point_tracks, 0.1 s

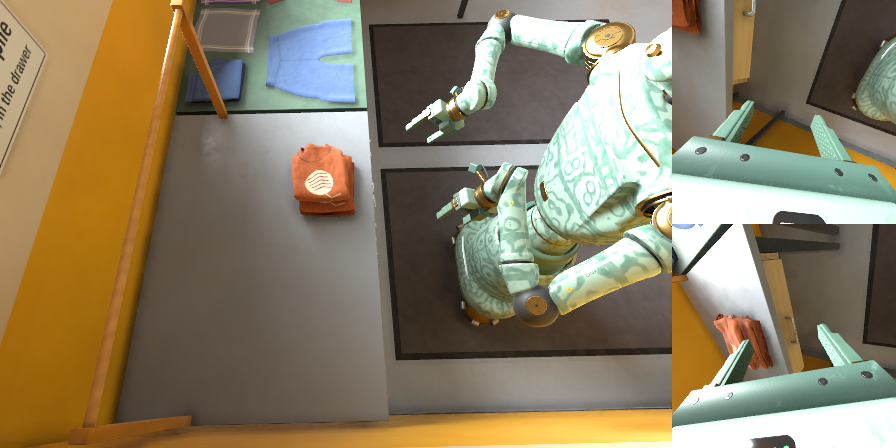R 264 -283 1197, -61 33 72, 79 25 56, 90. L 335 -18 1086, -37 40 84, 93 14 35, 80. Base. Camera 1896, -1 -41 -91
0: (451.5, 111.5, 1.111)
1: (407.6, 125.5, 1.166)
2: (431.2, 138.9, 1.227)
10: (482.5, 197.3, 0.985)
11: (467.4, 219.0, 1.103)
12: (438.3, 214.0, 1.069)
base: (0.000, 0.000, 0.000)

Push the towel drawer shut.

done
